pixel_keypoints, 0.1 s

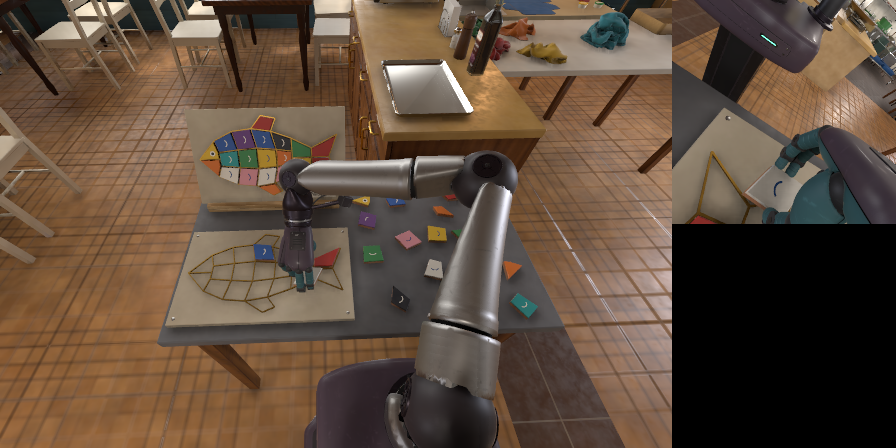R -67 120 717, 1 62 78, -3 78 -62, 41, tips 15 19 124, 24 74 125, 6 74 125, -10 43 56, -22 41 51. Base. Head -3 52. Camera 704, 0 -62 -79

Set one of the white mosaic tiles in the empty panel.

R430537492440566487440592499t501513498i500495499m500494498r500500500l501500500 B500500500 E499500
